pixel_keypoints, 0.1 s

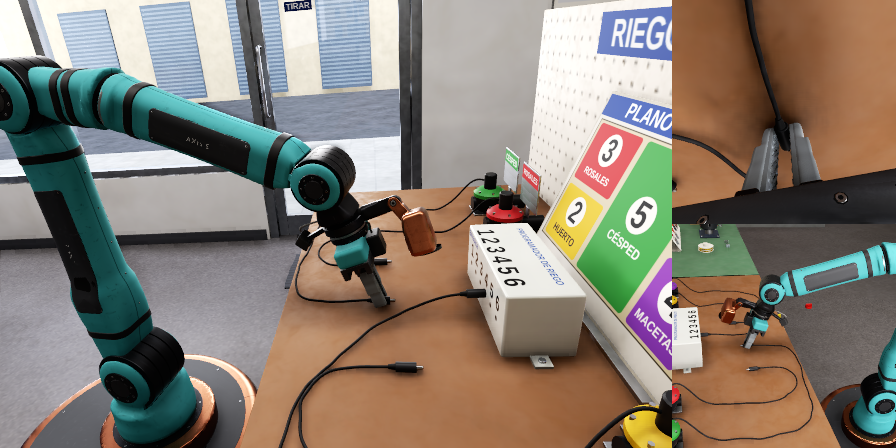R 72 121 731, 41 85 33, 13 -41 90, 12. Camera 425, -8 -91 -40

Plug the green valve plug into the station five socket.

R514509492543604500543594485
